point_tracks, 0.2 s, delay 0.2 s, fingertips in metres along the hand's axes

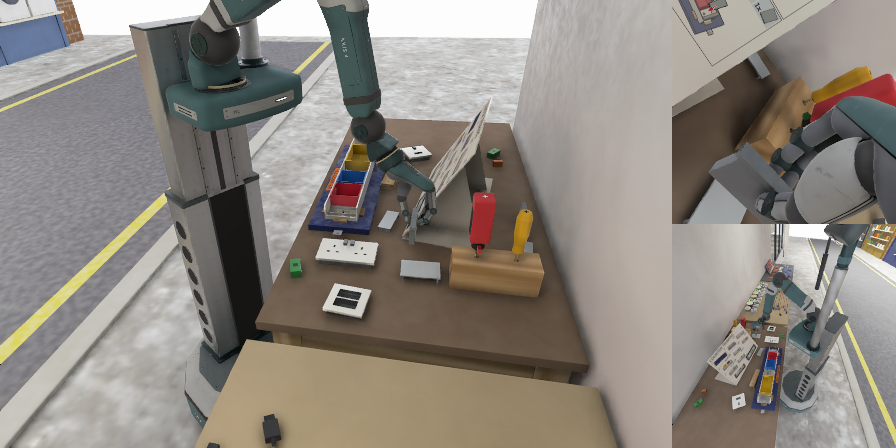R 181 -11 1034, -1 93 36, 97 10 -22, 9, tips 15 34 124, 23 58 126, 7 58 125. Base. Camera 688, -3 -84 -54
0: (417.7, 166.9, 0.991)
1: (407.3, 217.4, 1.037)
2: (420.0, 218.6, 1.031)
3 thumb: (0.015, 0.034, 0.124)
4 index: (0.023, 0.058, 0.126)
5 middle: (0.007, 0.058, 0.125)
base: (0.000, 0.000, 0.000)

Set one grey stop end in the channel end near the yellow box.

0: (395.2, 151.7, 1.067)
1: (389.2, 199.8, 1.111)
2: (397.4, 200.0, 1.109)
3 thumb: (0.016, 0.042, 0.122)
4 index: (0.023, 0.053, 0.124)
5 middle: (0.006, 0.055, 0.124)
